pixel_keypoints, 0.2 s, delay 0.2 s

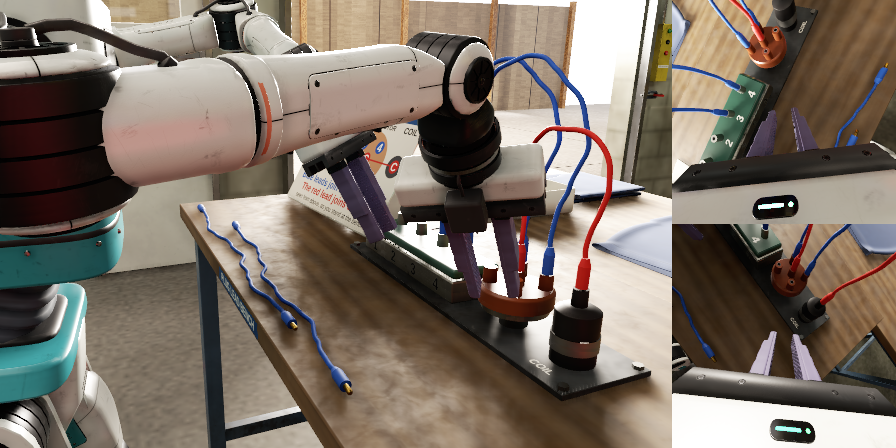R 169 63 632, 32 70 64, 91 -5 -40, 28. L 66 6 878, 46 88 14, -54 40 -74, 28. Base. Camera 380, 0 -96 -28

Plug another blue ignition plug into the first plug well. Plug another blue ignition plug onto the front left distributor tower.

R601462549596605510641599521 L481390576493503594512485586 B500500500
